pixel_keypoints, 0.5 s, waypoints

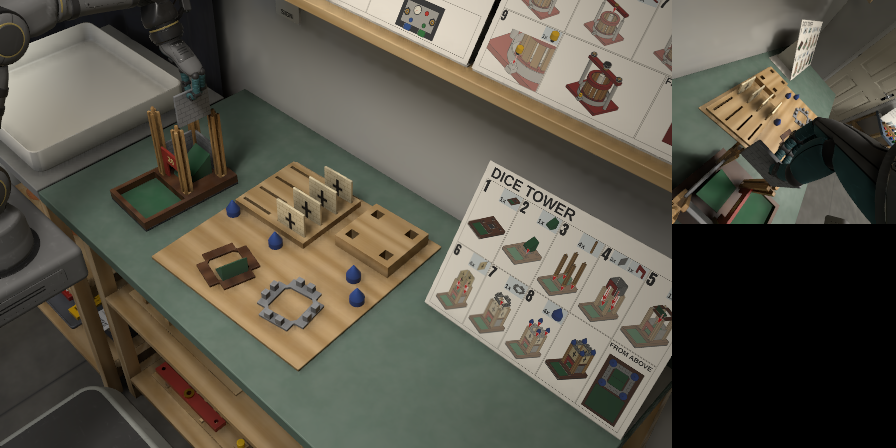R -290 -265 1549, -11 62 78, 68 62 -39, 2, tips 12 31 104, 17 45 102, 3 45 102. Base. Camera 1119, 0 -73 -68

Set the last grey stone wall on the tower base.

R360307552360367548365373550t500507498i500497498m500498499 B500500500
